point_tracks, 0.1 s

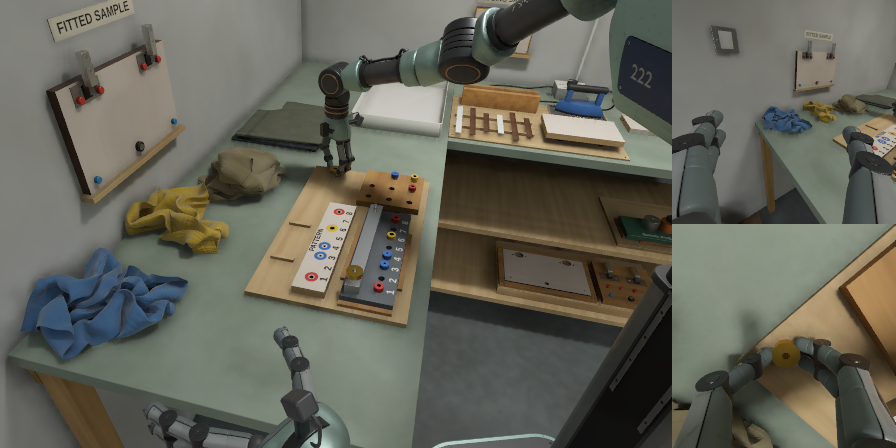R -2 -153 1209, -2 80 60, 61 49 -62, 25, tips 0 -21 146, 12 20 147, -12 22 147. L -110 156 463, -72 -38 59, 70 -37 61, 126, tips 0 75 145, 12 -74 147, -12 -74 147. Base. Camera 635, 3 -80 -60
0: (335.2, 123.8, 1.137)
1: (329.0, 162.2, 1.223)
2: (339.4, 169.2, 1.195)
3: (0.000, -0.021, 0.146)
4: (0.012, 0.020, 0.147)
5: (-0.012, 0.022, 0.147)
10: (307.4, 456.1, 0.393)
11: (282.6, 338.6, 0.508)
12: (160.5, 421.9, 0.418)
13: (0.000, 0.075, 0.145)
14: (0.012, -0.074, 0.147)
15: (-0.012, -0.074, 0.147)
base: (0.000, 0.000, 0.000)

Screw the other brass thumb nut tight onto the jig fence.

0: (335.2, 124.0, 1.137)
1: (330.8, 163.6, 1.219)
2: (337.4, 168.0, 1.201)
3: (0.000, -0.010, 0.142)
4: (0.012, 0.015, 0.145)
5: (-0.012, 0.015, 0.145)
10: (307.3, 455.9, 0.393)
11: (282.5, 338.5, 0.508)
12: (160.4, 421.5, 0.419)
